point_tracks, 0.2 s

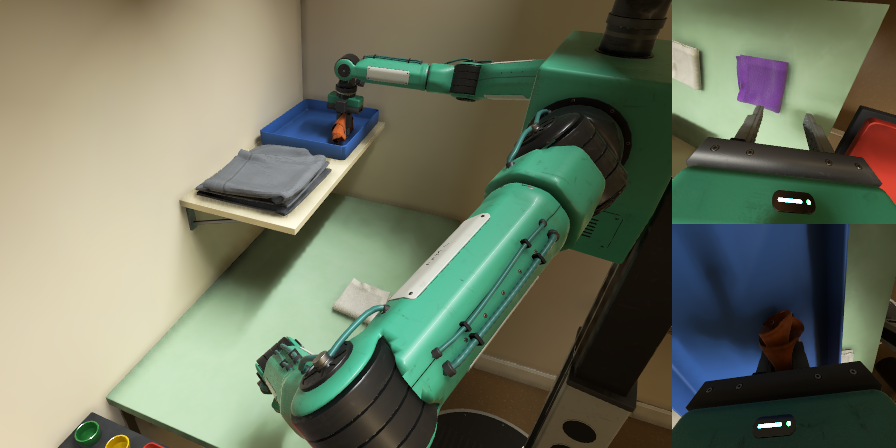R 25 -318 1483, -6 82 57, 92 26 -28, 18. L -61 351 891, 12 57 81, -35 79 -50, 60. Base. Camera 953, 2 -83 -56
0: (344.8, 94.3, 1.415)
1: (337.1, 128.1, 1.488)
2: (347.5, 130.4, 1.478)
10: (293.4, 379.1, 0.793)
11: (297.5, 415.4, 0.871)
12: (312.5, 376.6, 0.911)
base: (0.000, 0.000, 0.000)

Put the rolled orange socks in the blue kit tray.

0: (343.6, 94.7, 1.417)
1: (336.4, 128.5, 1.491)
2: (345.8, 130.6, 1.481)
10: (293.5, 379.2, 0.793)
11: (297.5, 415.5, 0.870)
12: (312.6, 376.7, 0.910)
base: (0.000, 0.000, 0.001)
